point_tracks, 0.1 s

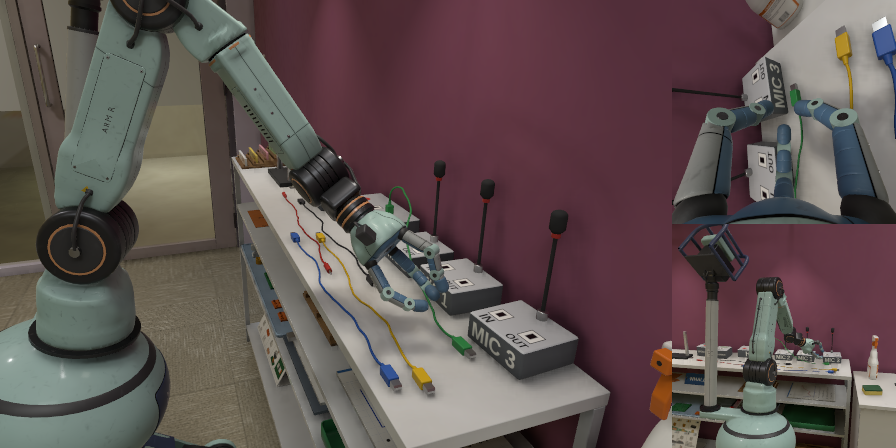R 140 103 709, 67 71 -23, -48 64 60, 28, tips 0 -22 146, 19 11 146, -19 11 147. Base. Camera 424, 0 -94 -35
0: (373.9, 234.2, 0.736)
1: (439.0, 282.8, 0.694)
2: (419.8, 300.8, 0.723)
3: (0.000, -0.022, 0.146)
4: (0.019, 0.011, 0.146)
5: (-0.019, 0.011, 0.147)
base: (0.000, 0.000, 0.000)

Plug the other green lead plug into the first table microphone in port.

0: (372.3, 243.9, 0.744)
1: (437.2, 291.7, 0.702)
2: (418.4, 309.4, 0.730)
3: (0.000, -0.023, 0.146)
